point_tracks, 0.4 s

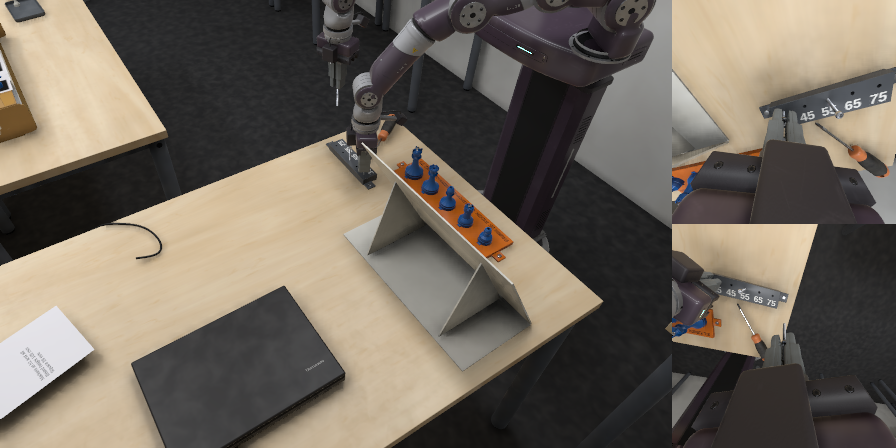R 4 -367 1327, 0 66 75, -84 -41 36, 8. L 72 -152 1333, 0 67 74, -5 -74 67, 8. Base. Camera 942, 0 -67 -75
0: (337.0, 36.9, 1.237)
1: (341.2, 82.1, 1.322)
2: (332.2, 78.7, 1.332)
10: (364.8, 126.8, 1.244)
11: (362.4, 160.8, 1.343)
12: (363.4, 167.9, 1.324)
base: (0.000, 0.000, 0.000)

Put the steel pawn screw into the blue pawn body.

0: (337.3, 37.2, 1.236)
1: (340.2, 81.9, 1.322)
2: (333.7, 79.5, 1.330)
10: (365.6, 120.7, 1.230)
11: (363.2, 156.4, 1.325)
12: (363.9, 161.6, 1.312)
